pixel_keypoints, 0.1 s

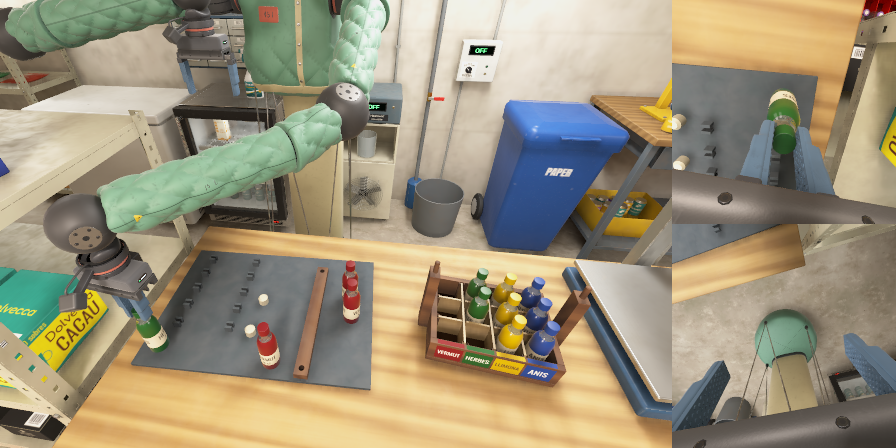R -310 -341 823, 1 78 63, -98 -10 14, 110. L -368 162 606, 1 78 62, -97 -15 20, 20. Base. Camera 643, -1 -78 -62

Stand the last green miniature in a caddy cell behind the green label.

R365217500401300500354296500 L274531445299603449308606456 B500500500
